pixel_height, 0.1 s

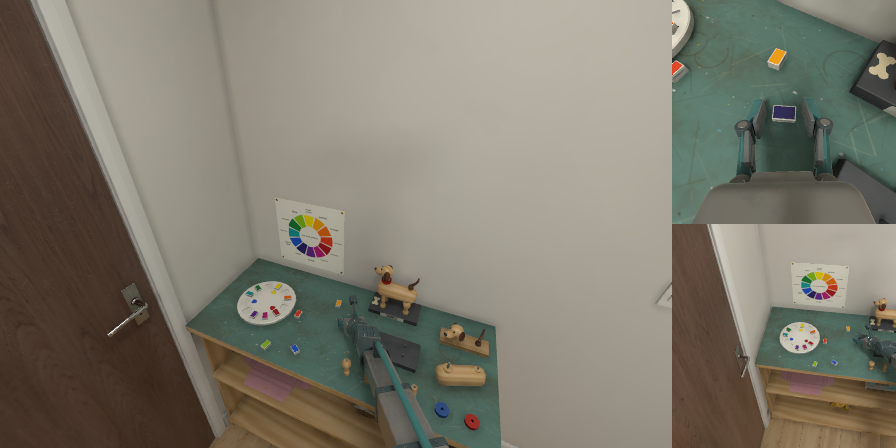R 43 869 769, -20 56 80, 97 0 24, 47. Base. Camera 894, 0 51 86, 100 0 0

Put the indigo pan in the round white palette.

R346318025500500500480 B500500500
